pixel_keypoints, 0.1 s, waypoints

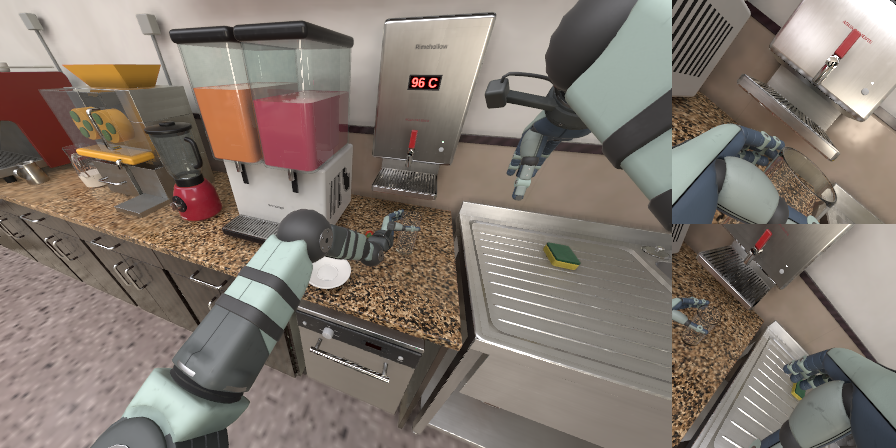R 284 -68 352, 0 82 57, 51 -49 70, 81, tips 13 -10 103, 18 89 104, 3 90 105, -11 90 102. L 236 -12 728, 96 -17 23, 29 55 -78, 81, tips 13 10 103, 18 -89 104, 3 -89 105, -11 -90 102. Camera 543, 0 -82 -58

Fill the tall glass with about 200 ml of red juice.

R722303499681453500677419500 L539503501582506501565481501t500496501i500505501m500505500r500505500
